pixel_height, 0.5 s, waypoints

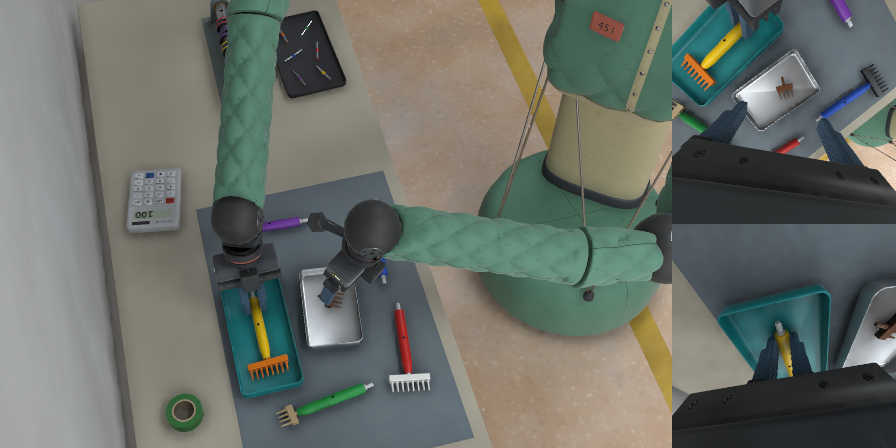R -182 1536 867, 6 97 -25, 97 0 24, 17. L -14 1431 859, -20 97 17, 65 0 76, 96. Camera 1555, -2 83 56, 100 2 0

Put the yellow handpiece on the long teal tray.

R254303022500500500524 L346277124500500500500
